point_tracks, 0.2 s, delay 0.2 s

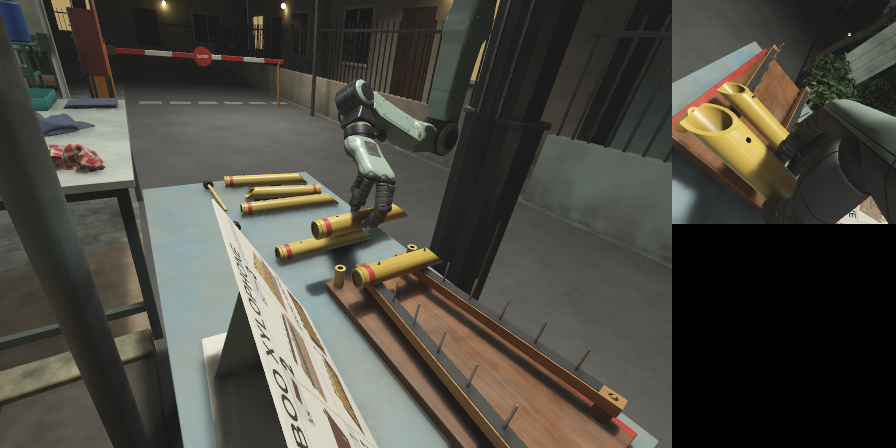R 59 -17 700, -26 92 29, 50 39 -78, 35, tips 20 28 149, 31 82 150, 8 82 150, -13 52 68. Base. Camera 463, 9 -88 -48
0: (378.6, 161.4, 0.665)
1: (355.1, 210.6, 0.721)
2: (369.2, 219.9, 0.679)
3: (0.020, 0.028, 0.149)
4: (0.031, 0.082, 0.150)
5: (0.008, 0.082, 0.150)
6: (-0.013, 0.052, 0.068)
base: (0.000, 0.000, 0.000)

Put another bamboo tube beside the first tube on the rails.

0: (420.5, 169.5, 0.578)
1: (390.3, 224.9, 0.630)
2: (403.8, 234.0, 0.601)
3: (0.022, 0.049, 0.143)
4: (0.030, 0.069, 0.147)
5: (0.008, 0.074, 0.147)
